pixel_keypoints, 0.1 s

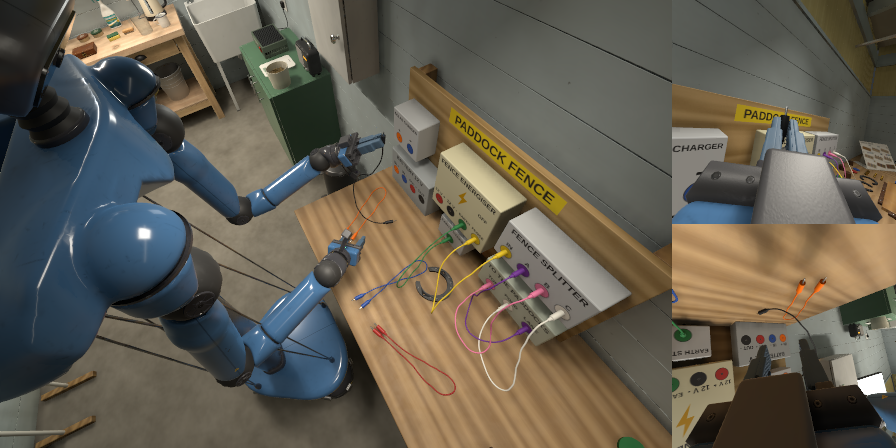R 65 51 1027, 40 -39 83, -92 -22 34, 42. L 124 -240 883, 79 -12 -60, -25 83 -50, 11. Base. Camera 1024, -15 -54 -83

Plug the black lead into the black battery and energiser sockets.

R518541529539520526522514525 L507371449540355441542347435 B500500500
